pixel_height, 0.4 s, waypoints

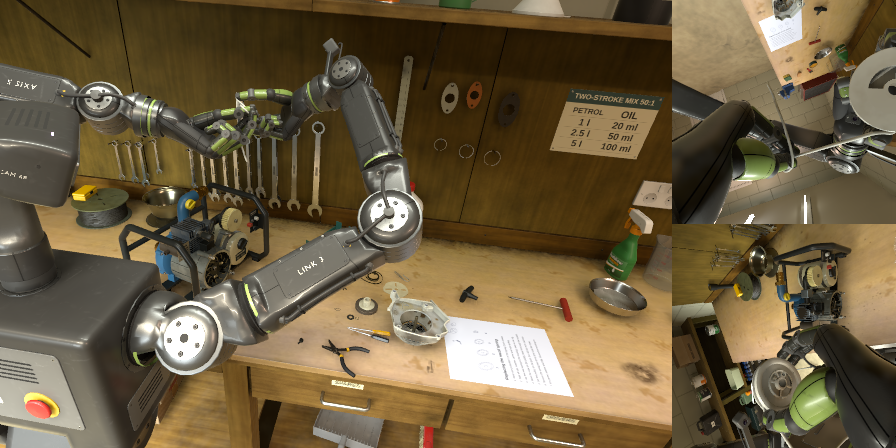R -165 221 805, -99 1 -11, -6 83 56, 61, tips 12 7 124, 24 82 125, 6 84 125, -10 43 56, -22 41 51. L -132 194 682, 87 -45 20, -48 -87 13, 0, tips 15 -42 126, 24 -50 125, 6 -48 125, -10 -42 57, -22 -41 52. Camera 770, 3 50 86, 100 -7 0

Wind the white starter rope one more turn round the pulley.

R244110549500500500485t503521498i499490499m500488498r500499500l500500500 L249132544530500503500t501487496i498507498m500503498r500500500l501500501
